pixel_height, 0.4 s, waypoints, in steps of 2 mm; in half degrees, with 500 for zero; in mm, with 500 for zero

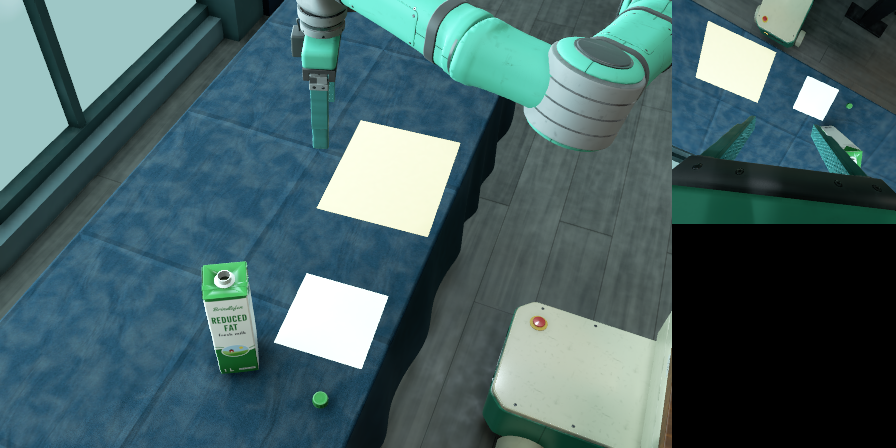R -18 734 879, 0 100 0, -8 0 -100, 104. Camera 1839, 0 75 66, 100 0 0

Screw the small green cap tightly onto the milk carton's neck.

R322192515500463500488
